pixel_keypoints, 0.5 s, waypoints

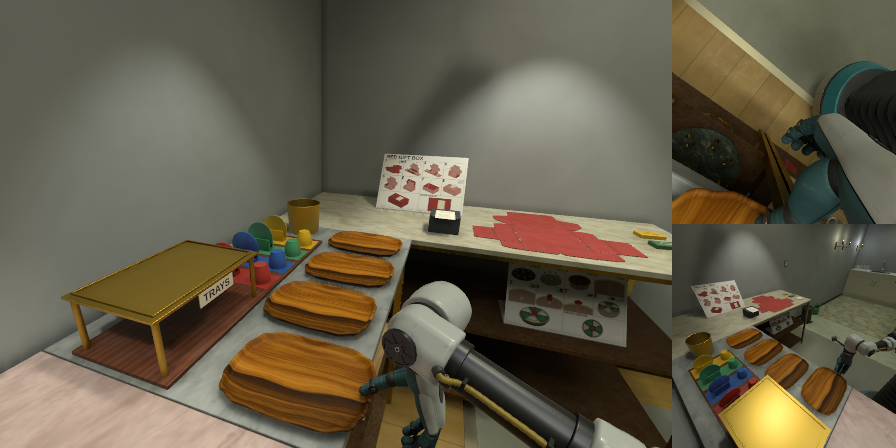R 87 311 514, -64 62 45, 69 72 -1, 85, tips 15 -4 124, 21 96 126, 4 96 125, -12 97 121, -27 96 107. Base. Camera 445, 2 -95 -32

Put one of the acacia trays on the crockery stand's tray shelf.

R629744481547754482590820482t501503501i500500500m500500500r500500500l500502499 B500500499
